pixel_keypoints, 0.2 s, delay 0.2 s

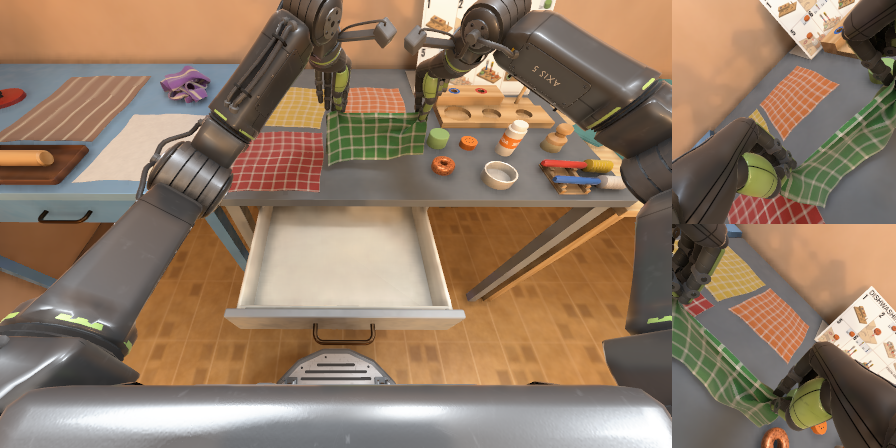R 189 -255 559, 0 58 82, -15 -81 57, 0, tips 14 31 124, 18 44 123, 6 45 63, -10 43 56, -22 42 51. L 7 -264 555, 1 58 82, -22 80 -56, 0, tips 15 -48 120, 22 -50 126, 4 -46 125, -13 -47 122, -28 -49 109. Base. Head 0 54. Camera 1305, 0 -58 -82

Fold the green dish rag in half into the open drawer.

R598249468t507546476i509463471m500500500r500500500l501499500 L498240467498338472500330473t506471481i496525486m502511493r500500500l500500500 B500500500 E501500
